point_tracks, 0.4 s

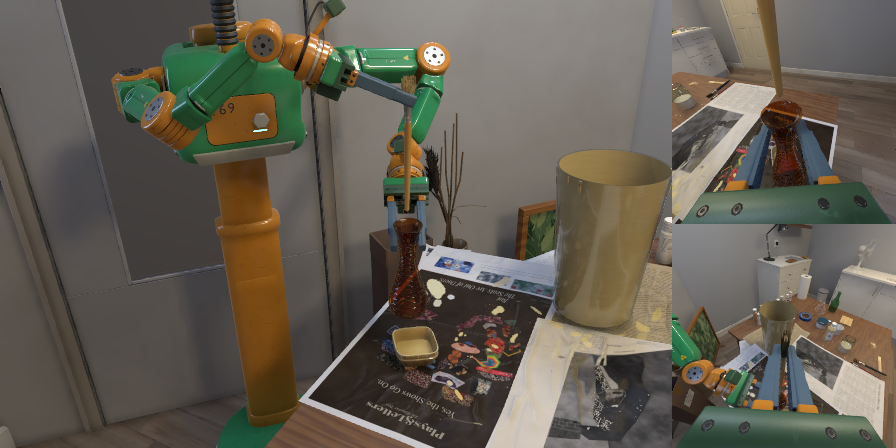R 107 -192 881, 92 31 24, 9 42 -90, 8. L 122 33 984, -5 78 -62, -99 2 10, 37. Camera 673, -6 -90 -44
0: (332.9, 67.8, 0.852)
1: (403.6, 95.2, 0.893)
2: (407.3, 99.3, 0.868)
10: (404.9, 189.8, 1.059)
11: (390.2, 242.5, 0.987)
12: (423.7, 242.0, 0.981)

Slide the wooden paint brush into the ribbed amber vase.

0: (333.0, 67.7, 0.852)
1: (404.2, 95.7, 0.890)
2: (406.8, 98.6, 0.872)
10: (403.3, 189.3, 1.067)
11: (392.8, 237.9, 0.987)
12: (417.6, 237.4, 0.983)
